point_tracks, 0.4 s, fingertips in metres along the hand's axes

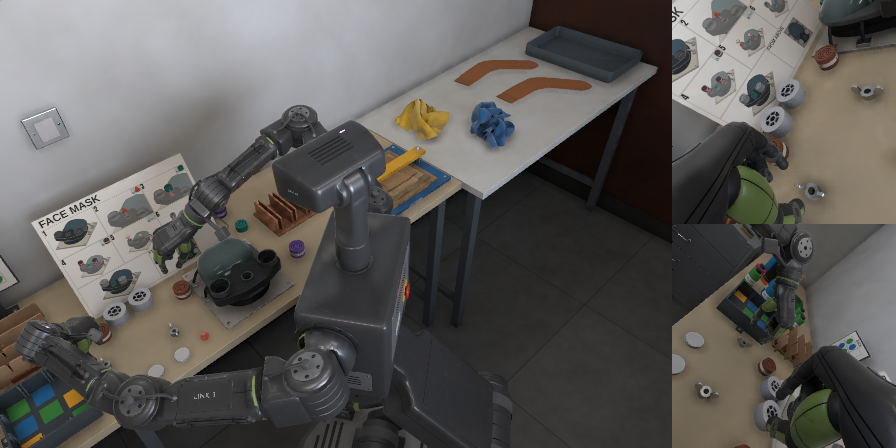R -407 105 1316, -21 70 69, -82 26 -52, 10, tips 15 29 124, 16 64 128, 6 44 72, -10 41 64, -22 40 57. L -576 302 1275, 7 73 68, 6 68 -73, 22, tips 15 -21 124, 16 -73 125, 6 -43 75, -10 -40 66, -22 -39 60. Base. Camera 1128, -7 -73 -69
0: (170.5, 232.3, 1.234)
1: (176.5, 263.7, 1.324)
2: (164.7, 267.3, 1.309)
3 thumb: (0.015, 0.029, 0.124)
4 index: (0.016, 0.064, 0.128)
5 middle: (0.006, 0.044, 0.072)
6 ring: (-0.010, 0.041, 0.064)
7 little: (-0.022, 0.040, 0.057)
10: (74.7, 318.6, 1.194)
11: (92.4, 356.5, 1.260)
12: (97.1, 341.6, 1.291)
13 thumb: (0.015, -0.021, 0.124)
14 index: (0.016, -0.073, 0.125)
15 middle: (0.006, -0.043, 0.075)
16 ring: (-0.010, -0.040, 0.066)
17 little: (-0.022, -0.039, 0.060)
base: (0.000, 0.000, 0.000)

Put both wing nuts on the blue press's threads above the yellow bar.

0: (152.6, 259.8, 1.213)
1: (170.2, 289.5, 1.305)
2: (152.3, 295.6, 1.289)
3 thumb: (0.015, 0.020, 0.125)
4 index: (0.015, 0.073, 0.126)
5 middle: (0.006, 0.044, 0.074)
6 ring: (-0.010, 0.040, 0.066)
7 little: (-0.022, 0.040, 0.058)
10: (74.2, 319.1, 1.193)
11: (92.0, 357.1, 1.259)
12: (96.8, 342.1, 1.290)
14 index: (0.015, -0.073, 0.125)
17 little: (-0.021, -0.039, 0.059)
